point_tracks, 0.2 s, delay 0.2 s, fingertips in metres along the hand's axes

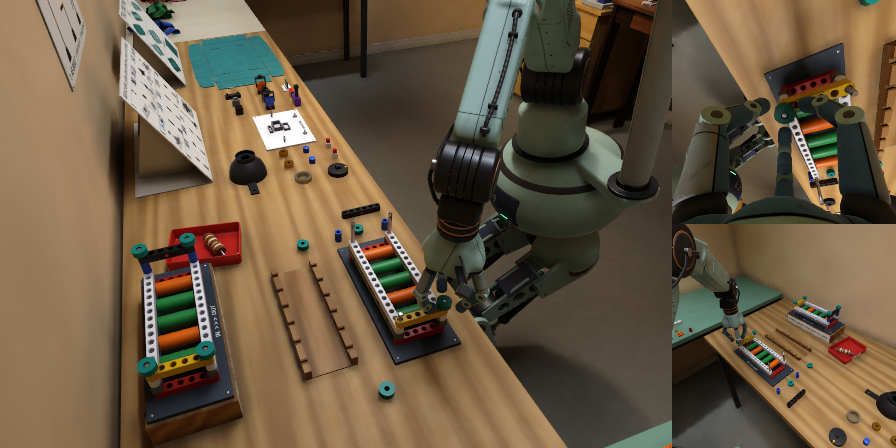R 181 124 789, 3 77 64, -85 -31 42, 38, tips 0 -27 146, 24 13 146, -23 15 146. Base. Camera 683, -3 -77 -64
0: (453.5, 243.9, 0.713)
1: (461.2, 304.3, 0.777)
2: (427.9, 290.9, 0.802)
3 thumb: (0.000, -0.027, 0.146)
4 index: (0.024, 0.013, 0.146)
5 middle: (-0.023, 0.015, 0.146)
base: (0.000, 0.000, 0.000)

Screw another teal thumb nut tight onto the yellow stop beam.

0: (454.4, 235.7, 0.700)
1: (463.5, 297.8, 0.764)
2: (427.0, 284.4, 0.789)
3 thumb: (0.000, -0.029, 0.147)
4 index: (0.025, 0.014, 0.147)
5 middle: (-0.025, 0.015, 0.147)
